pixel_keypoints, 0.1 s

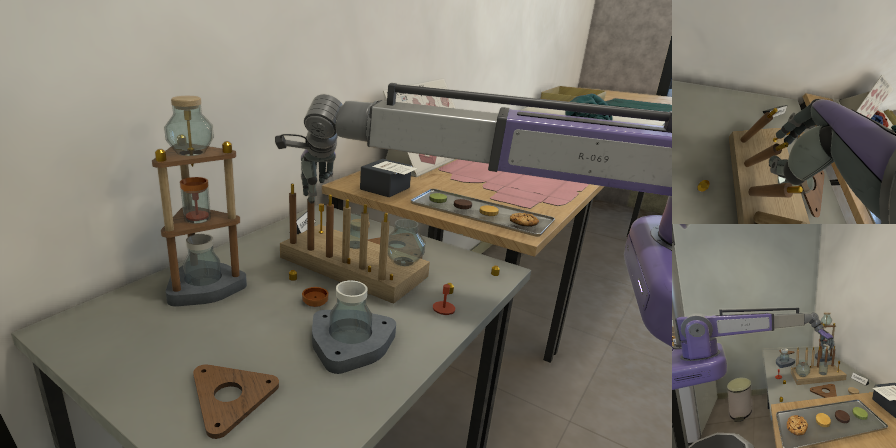R -58 -70 1176, -2 92 40, -15 -40 90, 27, tips 15 26 122, 23 68 123, 6 68 123, -9 31 79, -18 32 71. Base. Camera 587, 2 -92 -40

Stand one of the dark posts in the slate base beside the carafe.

R474386504475466507473457502t500500500m500500500r499500499l500500500 B500500500
